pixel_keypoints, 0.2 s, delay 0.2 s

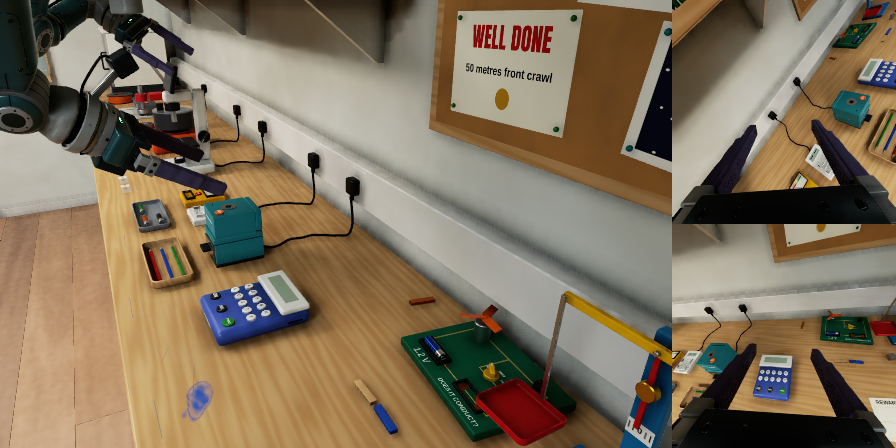R -178 -73 672, 65 24 72, 50 57 -65, 80. L -367 -384 1164, 83 52 19, -31 73 -61, 80. Camera 537, 0 -91 -41

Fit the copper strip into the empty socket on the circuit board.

R332328532399372515417410532 L292165477
